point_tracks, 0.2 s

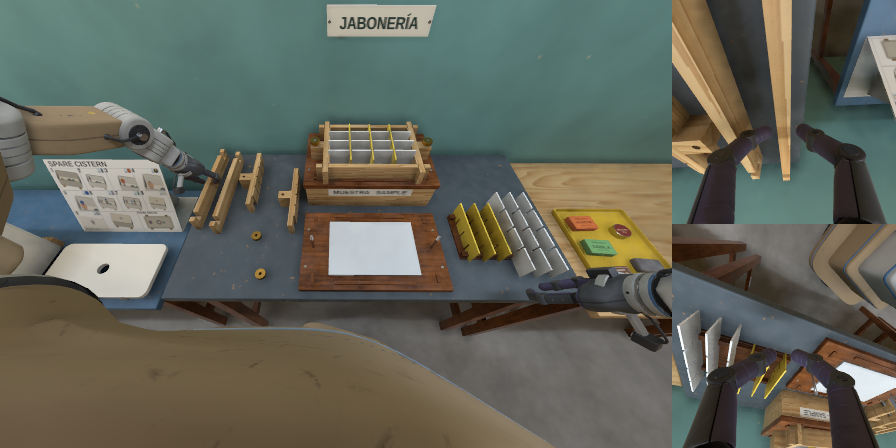R 431 139 473, -11 24 96, -94 29 -19, 16, tips 0 -16 146, 0 16 147. L -430 -145 753, 0 17 99, -100 -1 0, 27, tips 0 22 146, 0 -21 147. Base. Head 15 57. Camera 605, 0 -54 -84
0: (614.0, 291.7, 0.357)
1: (545.7, 285.8, 0.476)
2: (532.7, 291.6, 0.470)
3: (0.000, -0.016, 0.146)
4: (0.000, 0.016, 0.147)
10: (183.2, 164.7, 0.635)
11: (200.0, 179.9, 0.753)
12: (214.0, 180.1, 0.753)
13: (0.000, 0.022, 0.146)
14: (0.000, -0.021, 0.147)
base: (0.000, 0.000, 0.000)
head: (0.261, 0.995)

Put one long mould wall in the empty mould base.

0: (614.1, 291.7, 0.357)
1: (545.8, 285.7, 0.476)
2: (532.8, 291.5, 0.470)
10: (184.8, 166.9, 0.641)
11: (201.2, 181.6, 0.760)
12: (215.2, 181.7, 0.760)
14: (0.000, -0.022, 0.147)
